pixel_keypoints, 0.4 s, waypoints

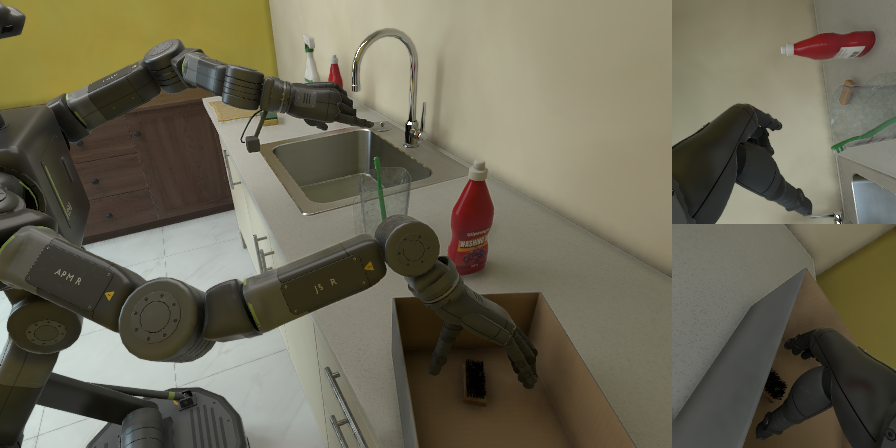R 200 204 586, 4 95 31, 100 -1 -8, 96, tips 15 -12 123, 21 106 124, 4 107 125, -13 107 121, -28 104 102. L 21 -207 865, 57 11 82, -81 -8 57, 70, tips 15 12 123, 15 -101 125, 7 -44 74, -10 -40 66, -22 -39 59. Camera 541, -6 -85 -53

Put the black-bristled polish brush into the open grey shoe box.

R654517413t500500500i500500500m500500500r500499500l500500500 L474321500491353502528349498t500500500i500496499m500500500r500500500l500500500
